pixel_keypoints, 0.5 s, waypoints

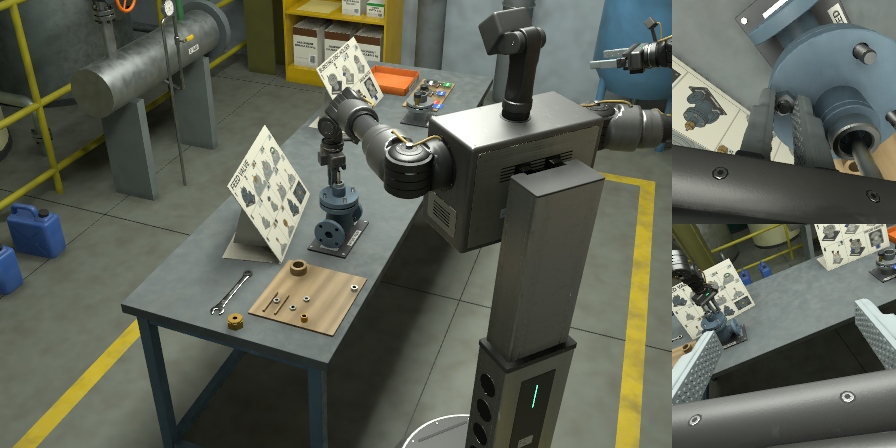R 753 -466 2012, -79 -5 61, 57 -42 71, 110. L -10 -131 2267, 0 83 55, 34 52 -79, 16. Base. Camera 2118, 0 -83 -55

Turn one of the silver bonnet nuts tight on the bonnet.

R807248500 L496387500499443497493432502 B500500500
